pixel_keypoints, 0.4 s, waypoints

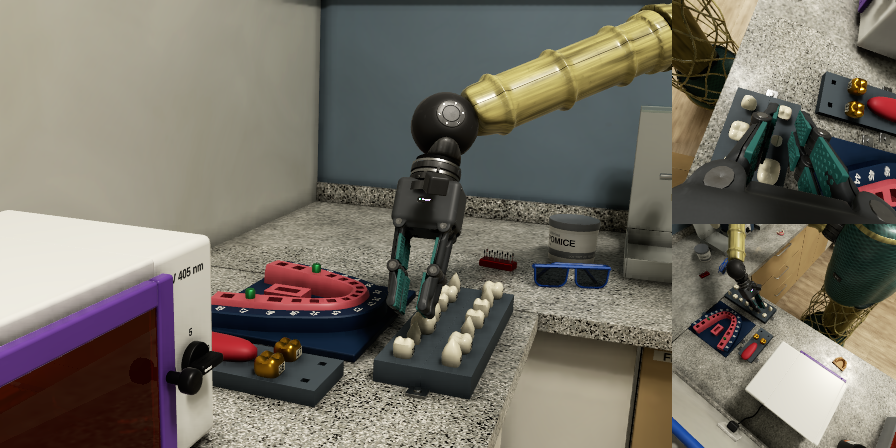R 93 90 898, -21 94 -27, -93 -10 36, 24. Base. Camera 380, 2 -97 -23

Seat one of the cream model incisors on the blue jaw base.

R592510511592651510558643510 B500500500
